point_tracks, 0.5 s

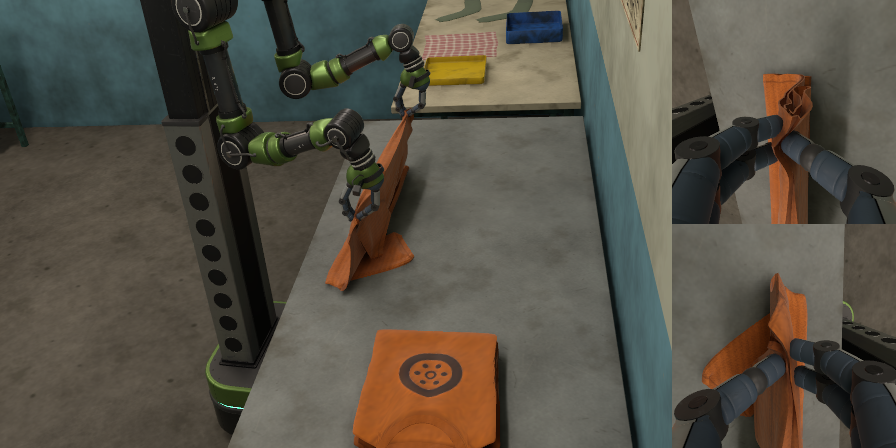R 53 -24 1937, -16 80 58, -96 -25 9, 2, tips 0 -7 145, 12 11 147, -12 12 147. L 222 -349 2427, -17 80 58, 91 34 -21, 0, tips 0 6 144, 12 -8 146, -12 -9 146. Base. Camera 1202, -12 -85 -52
0: (364.7, 172.7, 1.868)
1: (360.3, 214.3, 1.936)
2: (351.9, 212.2, 1.938)
3: (0.000, -0.007, 0.145)
4: (0.012, 0.011, 0.147)
5: (-0.012, 0.012, 0.147)
10: (414.8, 75.8, 2.358)
11: (409.1, 111.8, 2.425)
12: (403.1, 109.8, 2.429)
13: (0.000, 0.006, 0.144)
14: (0.012, -0.008, 0.146)
15: (-0.012, -0.009, 0.146)
base: (0.000, 0.000, 0.000)

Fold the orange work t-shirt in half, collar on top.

0: (379.4, 189.2, 1.883)
1: (374.4, 229.9, 1.951)
2: (366.7, 227.9, 1.953)
3: (0.000, 0.018, 0.131)
4: (0.012, -0.009, 0.138)
5: (-0.012, -0.008, 0.138)
10: (426.5, 89.5, 2.373)
11: (420.7, 124.9, 2.439)
12: (414.8, 122.9, 2.444)
13: (0.000, -0.017, 0.131)
14: (0.012, 0.011, 0.137)
15: (-0.012, 0.010, 0.136)
